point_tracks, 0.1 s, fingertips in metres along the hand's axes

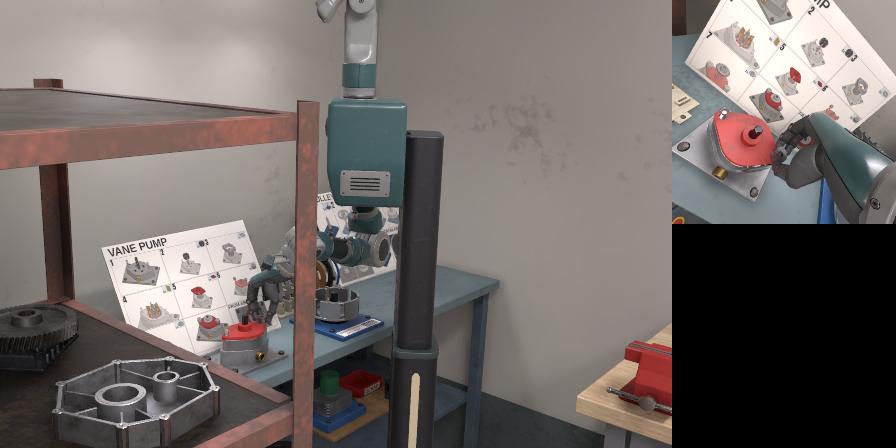R -171 216 1734, -4 97 24, -80 -18 57, 16, tips 16 31 124, 23 64 126, 6 61 125, -10 43 55, -22 42 51. Base. Camera 706, 3 -97 -23
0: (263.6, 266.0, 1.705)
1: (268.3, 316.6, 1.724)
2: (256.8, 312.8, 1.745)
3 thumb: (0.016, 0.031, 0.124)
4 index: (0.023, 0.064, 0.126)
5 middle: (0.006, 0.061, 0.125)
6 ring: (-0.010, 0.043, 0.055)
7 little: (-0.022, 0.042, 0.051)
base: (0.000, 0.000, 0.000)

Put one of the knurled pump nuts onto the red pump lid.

0: (264.4, 267.3, 1.703)
1: (269.4, 318.1, 1.720)
2: (257.7, 314.2, 1.742)
3 thumb: (0.016, 0.029, 0.124)
4 index: (0.022, 0.064, 0.125)
6 ring: (-0.010, 0.044, 0.055)
7 little: (-0.021, 0.041, 0.051)
base: (0.000, 0.000, 0.001)
